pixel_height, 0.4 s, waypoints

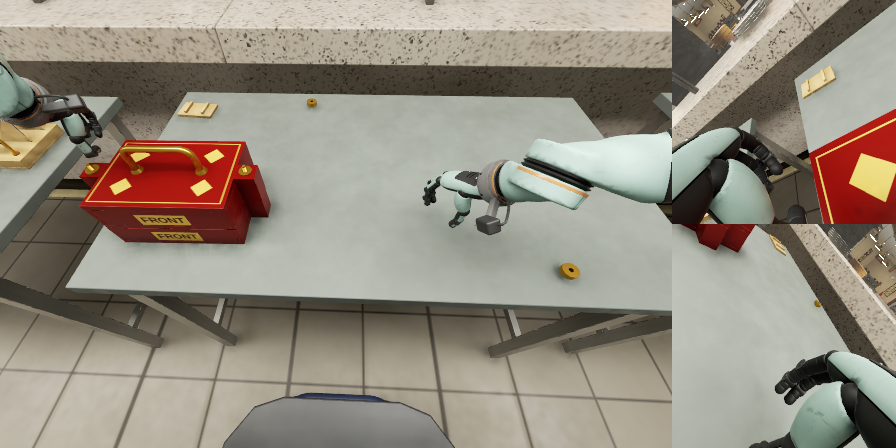R 195 406 301, 0 100 0, -50 0 87, 48, tips 13 9 105, 20 70 105, 5 69 105. L -443 330 401, 0 100 0, 36 0 -93, 21, tips 14 -16 91, 14 -63 92, 5 -36 62. Base. Camera 473, -1 83 56, 100 1 0

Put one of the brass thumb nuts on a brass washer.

R441210067500500500501t500500500i499500500m500500500 L098145143500500500499t500500500i500500500m500500500 B511503455
